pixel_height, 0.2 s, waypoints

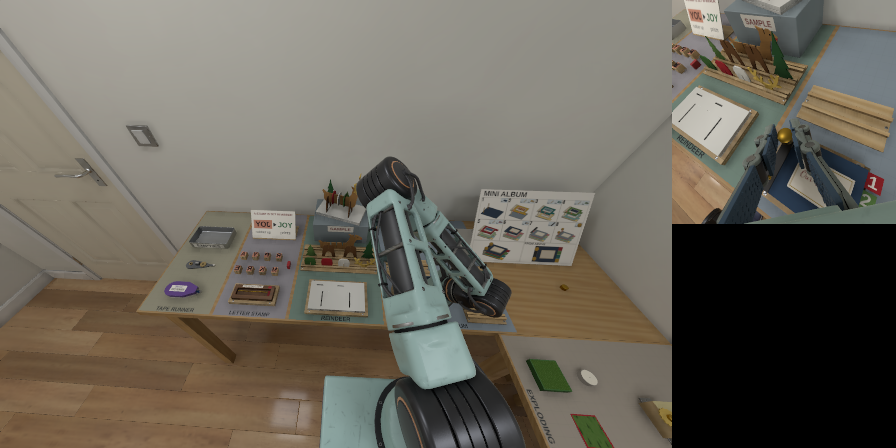R 231 675 402, -43 71 57, 80 0 60, 21. Base. Camera 781, 0 71 71, 100 0 0

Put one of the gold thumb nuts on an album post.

R404281104500500500490
